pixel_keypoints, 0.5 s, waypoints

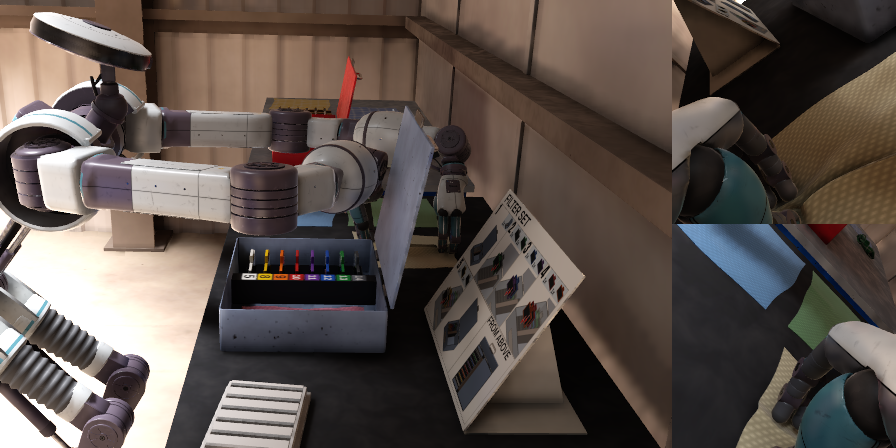R 74 40 1868, 16 93 34, -4 -34 94, 25, tips 22 34 153, 29 77 153, 6 82 154. L 266 50 1865, -4 94 33, -2 -33 94, 9, tips 22 -46 151, 30 -74 153, 6 -77 153. Base. Camera 1535, 3 -94 -34

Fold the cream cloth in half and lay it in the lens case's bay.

R522456502529528503528521499t500505499i500501500m500498500 L610462501605526505608536497t499511503i500493502m500497501 B500500500
